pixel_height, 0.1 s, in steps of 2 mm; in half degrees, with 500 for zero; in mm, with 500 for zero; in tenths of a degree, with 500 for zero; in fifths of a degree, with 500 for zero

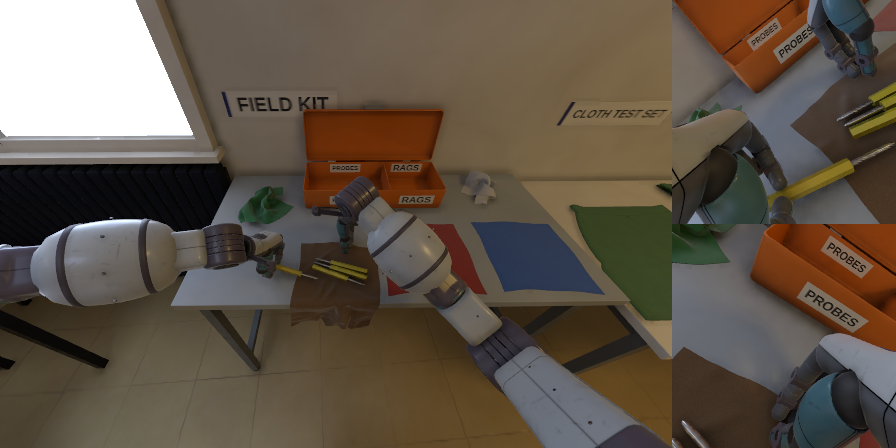R 31 605 505, -2 97 -24, 5 24 97, 5, tips 21 45 153, 30 70 154, 6 71 155. L -185 608 427, 0 100 -1, -22 -1 -98, 1, tips 25 -42 133, 27 -70 136, 8 -55 79. Base. Head 0 45. Camera 1447, 0 71 71, 100 0 0

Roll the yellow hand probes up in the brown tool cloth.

R344243420500499500503t500501500i500507502m499500500 L274265419500500500499t501495498i501505498m500500500
